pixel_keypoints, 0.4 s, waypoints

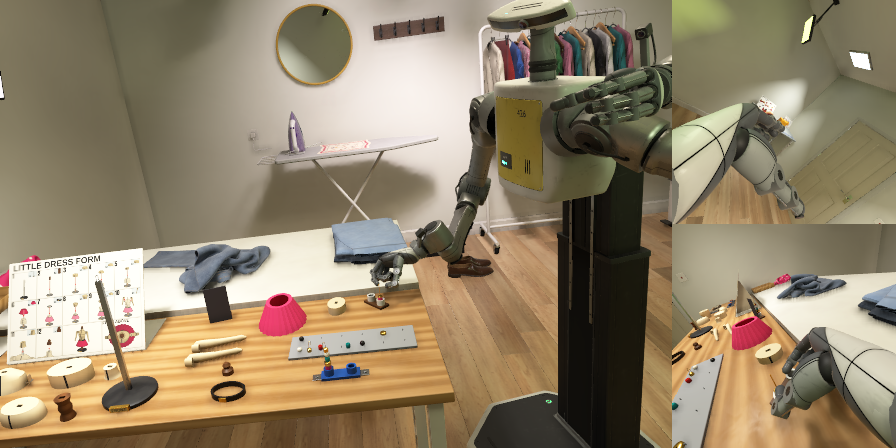R 140 189 1608, -39 85 -36, -78 -9 62, 10, tips 17 32 123, 18 69 124, 6 47 80, -11 44 71. L 337 -175 744, -97 23 7, 2 -22 98, 104, tips 9 10 133, 25 -112 135, 6 -113 135, -11 -113 131. Base. Camera 1481, -13 -95 -30

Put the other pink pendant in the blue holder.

R556555496546607498540604495t500501500i500499500m500500500r500500499 L822282500 B500500500
